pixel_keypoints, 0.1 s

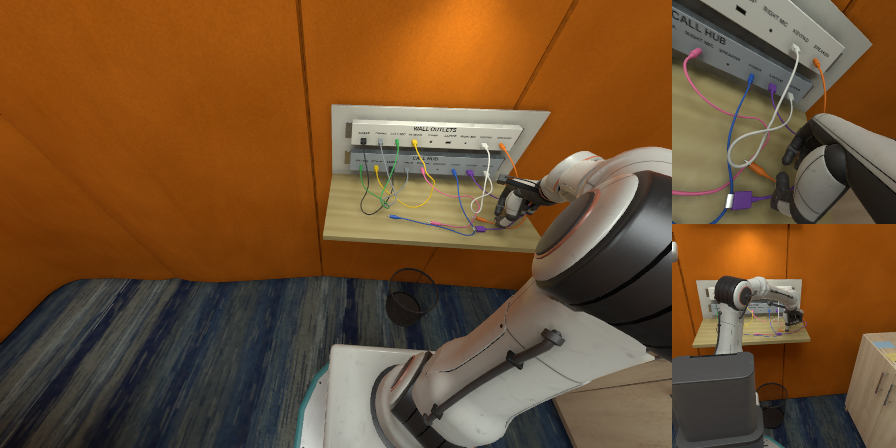R 518 -16 720, -3 66 75, 46 -66 60, 4, tips 24 48 154, 26 85 157, 9 62 105, -14 57 94, -31 56 84. Base. Camera 1419, 0 -67 -74

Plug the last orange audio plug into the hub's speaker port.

R680448502657495502656489495t500500500i499500499m500499500r500500500l501500500 B500500500
